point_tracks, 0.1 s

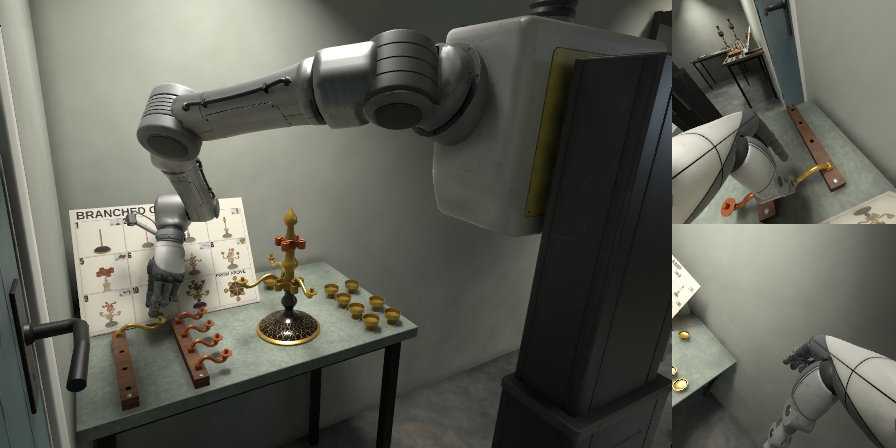R 245 -287 1206, 1 95 31, -69 -22 69, 104, tips 9 -10 133, 25 112 135, 7 113 135, -11 113 131. L -415 185 933, -34 93 15, -53 -32 79, 13, tips 15 -30 134, 17 -71 136, 7 -47 80, -11 -44 71. Base. Camera 543, 5 -96 -28
0: (421.7, 80.5, 1.168)
1: (437.7, 125.5, 1.163)
2: (402.2, 123.0, 1.248)
3: (0.009, -0.010, 0.133)
4: (0.025, 0.112, 0.135)
5: (0.007, 0.113, 0.135)
6: (-0.011, 0.113, 0.131)
10: (165.2, 256.3, 0.916)
11: (148.9, 301.8, 0.946)
12: (151.6, 308.8, 0.920)
13: (0.015, -0.030, 0.134)
14: (0.017, -0.071, 0.136)
15: (0.007, -0.047, 0.080)
16: (-0.011, -0.044, 0.071)
base: (0.000, 0.000, 0.000)

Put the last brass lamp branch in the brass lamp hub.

0: (421.6, 80.6, 1.168)
1: (437.6, 125.5, 1.163)
2: (402.2, 123.1, 1.248)
10: (165.1, 257.0, 0.916)
11: (148.3, 302.2, 0.947)
12: (150.5, 309.3, 0.920)
14: (0.016, -0.071, 0.136)
15: (0.007, -0.047, 0.079)
